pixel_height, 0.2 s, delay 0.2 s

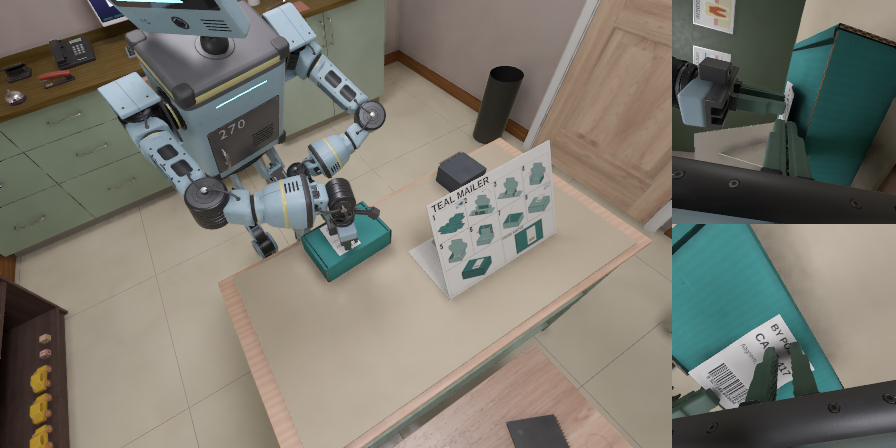R -49 821 549, 1 100 0, 25 0 -97, 15. L -102 818 634, 49 14 -86, -7 99 11, 0. Base. Camera 917, -8 79 60, 100 10 0

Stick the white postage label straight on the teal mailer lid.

R346243087501500501495 L328220098500500500508 B500500500
